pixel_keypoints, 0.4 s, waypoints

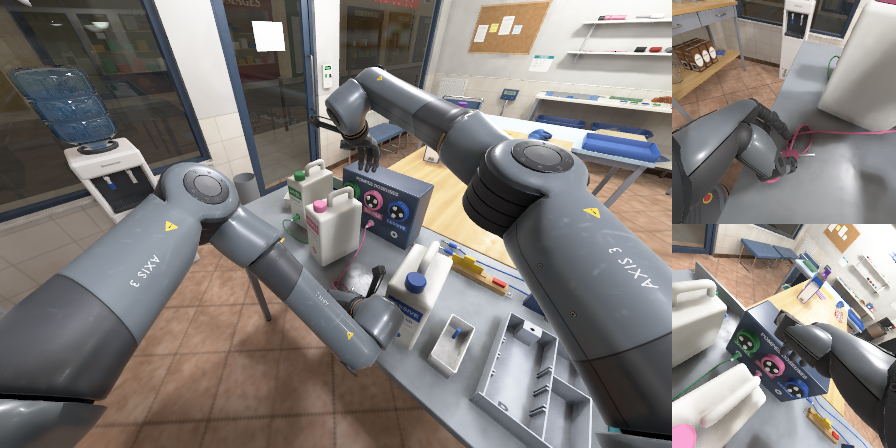R 64 -153 661, 1 78 63, 53 -54 66, 0, tips 58 90 67, 27 87 124, 6 87 124, -16 89 120. L 29 202 621, 25 22 94, 97 -2 -26, 15, tips 17 -25 123, 25 -68 125, 6 -44 75, -13 -40 67. Base. Camera 1476, 0 -77 -63

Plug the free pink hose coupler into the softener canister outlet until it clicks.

R523358499t500500500i500500500m500500500r500500500 L501618532518611526503609528t500500500i499500500m500501500r500500500 B500500500
